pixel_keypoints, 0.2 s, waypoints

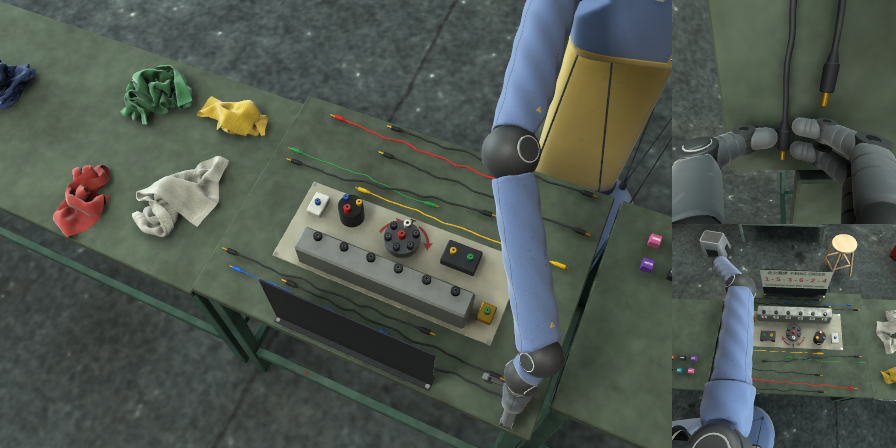R 452 449 1715, 18 45 88, 44 -83 34, 15, tips 0 -19 158, 15 18 160, -15 18 160. Base. Camera 2623, -9 -47 -88

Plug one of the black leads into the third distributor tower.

R680747500674771501678756499t500504500i500496500m500496500 B500500500
